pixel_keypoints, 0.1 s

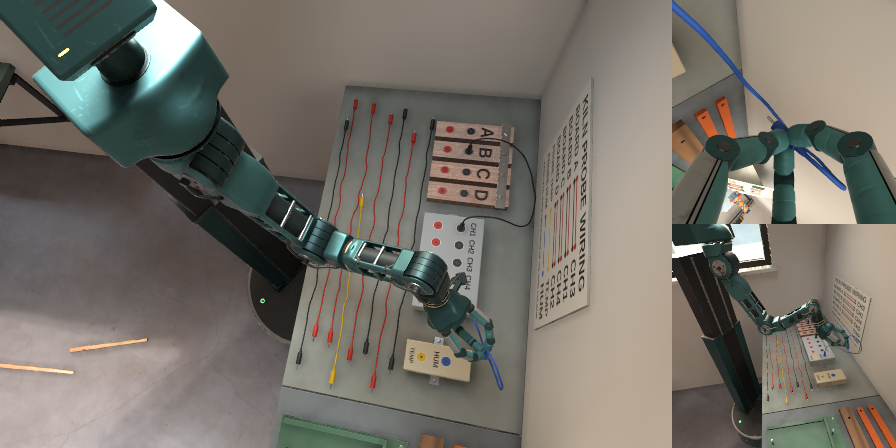R 298 259 951, 65 74 17, 21 3 -98, 2, tips 0 -3 150, 10 6 150, -10 6 151. Base. Camera 1247, -14 -33 -93

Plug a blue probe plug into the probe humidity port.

R600650535630694556641702541t500505496i467481470m534480468 B500500500
